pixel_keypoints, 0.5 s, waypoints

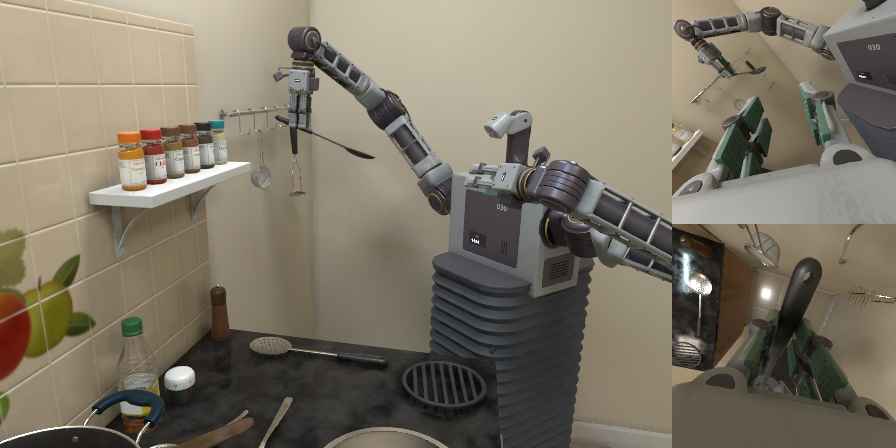R -109 -307 1552, -8 96 29, 27 -26 93, 23. L 322 -94 1129, -33 -13 94, 88 32 35, 46. Camera 643, 0 -97 -26

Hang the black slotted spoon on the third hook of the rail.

R460281510456343517459342503 L682438500658442500634426500
